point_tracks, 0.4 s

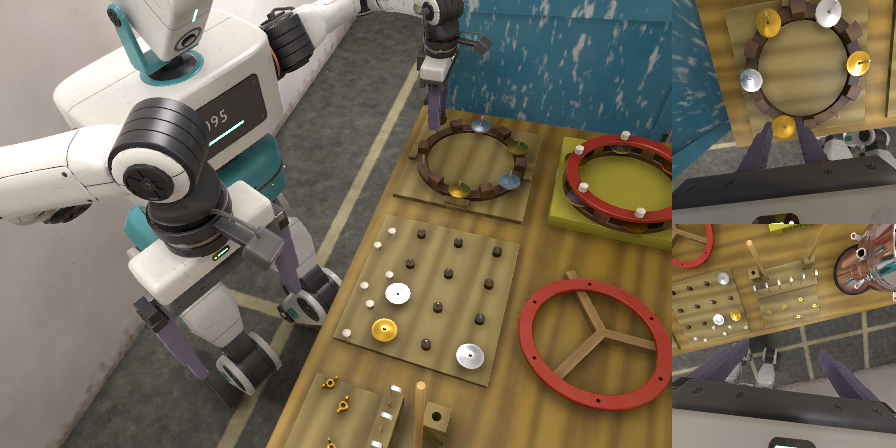R -102 110 580, 11 64 76, -69 60 -40, 128. L 226 -238 1145, 11 64 76, -38 74 -56, 43. Base. Camera 820, -11 -64 -76
0: (214.0, 258.7, 0.488)
1: (292.1, 278.6, 0.610)
2: (191.9, 367.8, 0.550)
10: (438.8, 69.4, 1.054)
11: (432.6, 124.9, 1.128)
12: (440.1, 107.5, 1.163)
base: (0.000, 0.000, 0.000)

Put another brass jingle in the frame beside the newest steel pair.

0: (213.9, 258.6, 0.488)
1: (292.1, 278.5, 0.610)
2: (191.8, 367.7, 0.550)
10: (438.6, 73.5, 1.061)
11: (432.7, 127.9, 1.136)
12: (439.7, 111.3, 1.170)
